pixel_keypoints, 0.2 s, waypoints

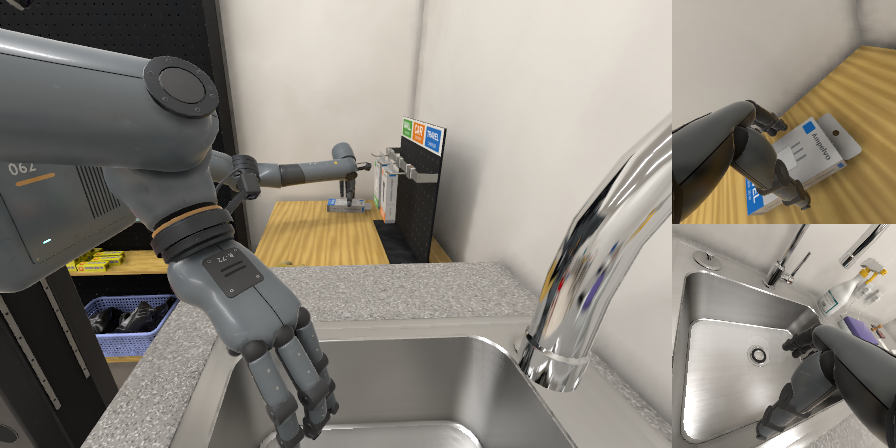R -60 144 289, 0 92 40, 79 24 -56, 96, tips 17 -13 122, 29 106 123, 6 107 125, -18 107 121. L 56 -102 1218, 3 92 39, -8 39 -92, 91, tips 17 8 123, 28 -97 126, 6 -101 125, -17 -102 121. Base. Camera 440, 0 -92 -40

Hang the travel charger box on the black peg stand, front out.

R424561501 L512424506512474511513462501t500494500i500499499m500505500r500504500 B500500500
